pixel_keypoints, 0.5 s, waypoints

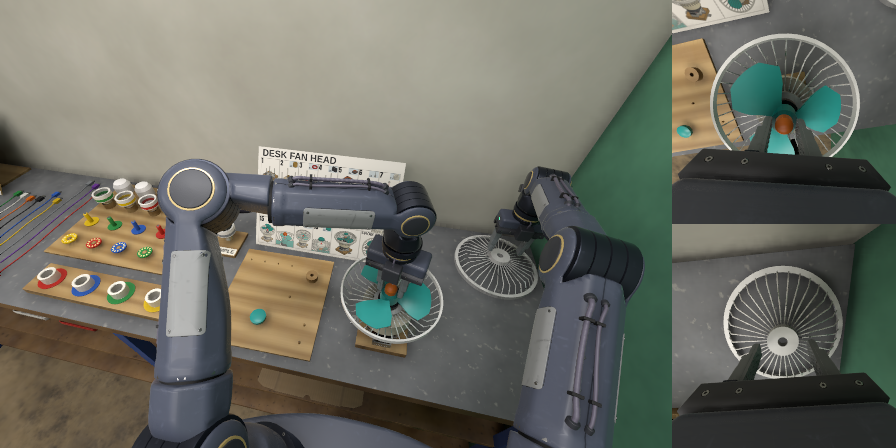R 472 66 817, 0 70 71, 98 15 -14, 66. L 117 134 620, 0 70 71, 89 32 -32, 34. Base. Camera 712, 0 -70 -71

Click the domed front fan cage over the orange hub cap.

R682499526647539522680547523 L555520454560586460536571461 B501500500
